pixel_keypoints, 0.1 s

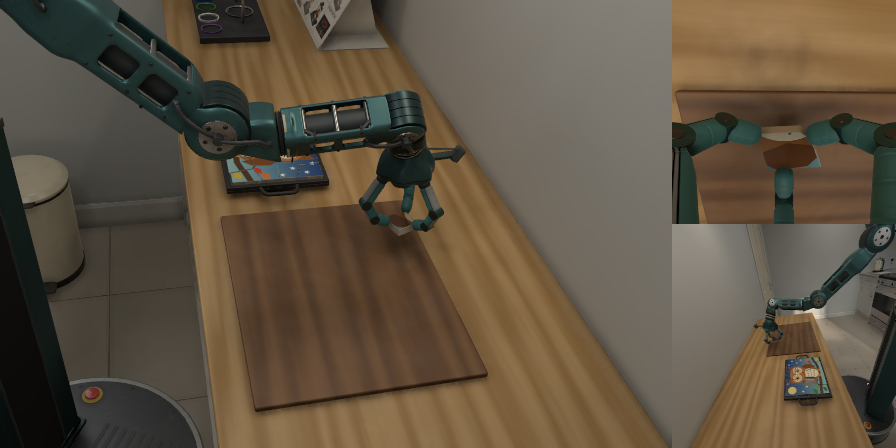R 115 -4 1226, 1 82 57, -25 55 -79, 45, tips 0 -31 137, 27 15 137, -27 16 138. Base. Camera 809, 7 -78 -63

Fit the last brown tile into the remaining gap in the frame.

R557369528565457512569474517t500508496i490494495m511493495 B500500500
